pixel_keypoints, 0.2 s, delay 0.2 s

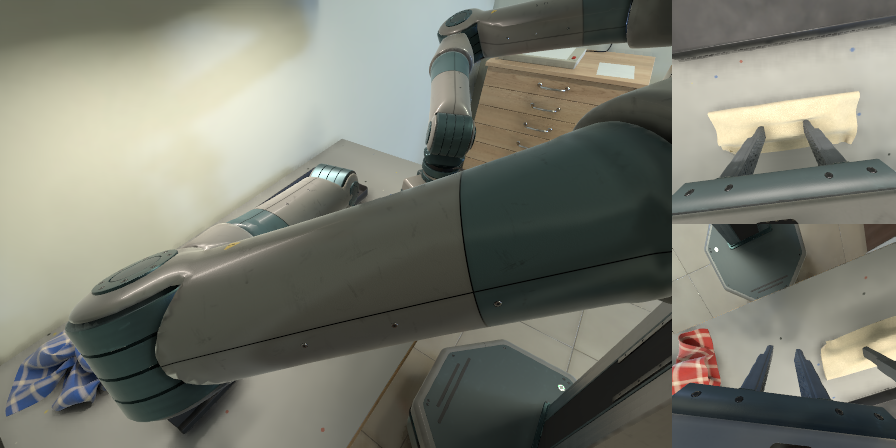R 197 25 755, -2 70 71, -93 26 -28, 40. L 8 132 704, 5 74 67, 63 -55 56, 70. Base. Camera 1378, -5 -74 -67

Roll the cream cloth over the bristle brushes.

R594456501593509500572519500 L493527514509564512483603514 B500500500
